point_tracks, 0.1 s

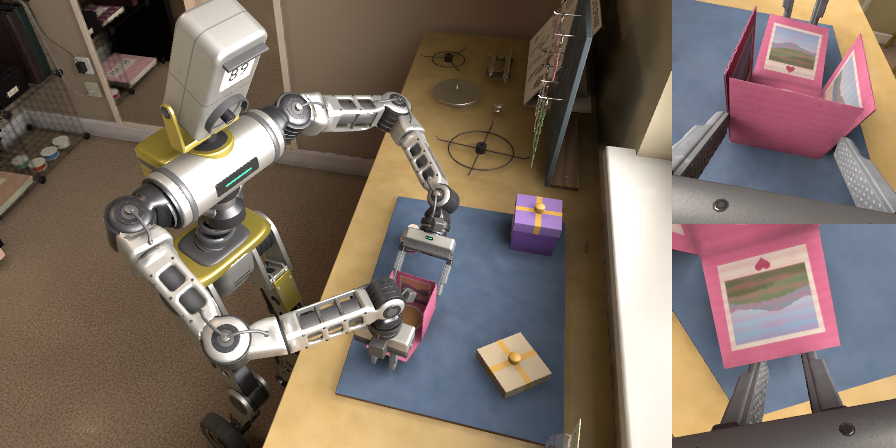R 100 284 1168, 5 71 70, 91 26 -33, 30. L 187 138 1292, -32 94 -12, -91 -26 33, 95. Base. Camera 1073, -5 -71 -70
0: (383.4, 325.6, 1.084)
1: (371.6, 355.0, 1.176)
2: (394.1, 363.1, 1.160)
10: (431.3, 233.6, 1.306)
11: (392.4, 275.3, 1.311)
12: (440.1, 290.3, 1.273)
base: (0.000, 0.000, 0.000)

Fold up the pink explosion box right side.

0: (387.5, 309.8, 1.081)
1: (375.3, 340.5, 1.174)
2: (398.0, 348.5, 1.157)
